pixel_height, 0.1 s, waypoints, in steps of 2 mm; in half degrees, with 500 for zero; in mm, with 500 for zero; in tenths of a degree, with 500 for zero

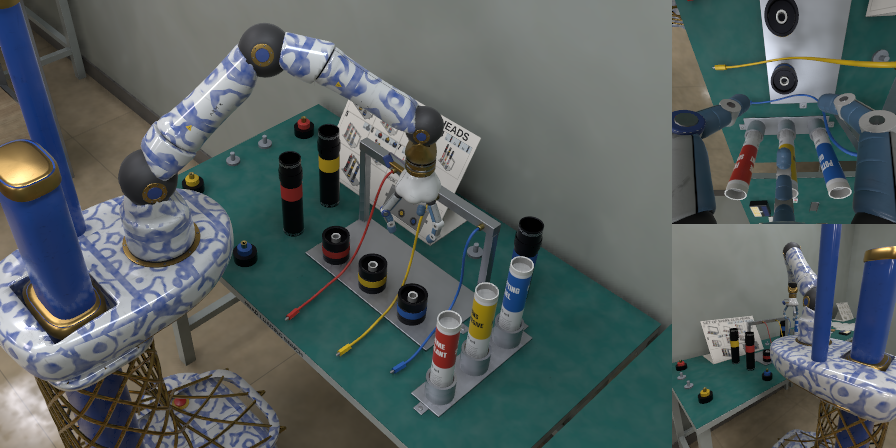R 159 1132 1222, -1 100 0, 99 1 16, 77, tips 0 -47 147, 41 23 147, -40 23 147. Base. Camera 2132, 0 68 73, 100 0 0

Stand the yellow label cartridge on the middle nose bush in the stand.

R414224499500500500501t500501500i500500500m500500500 B500491500
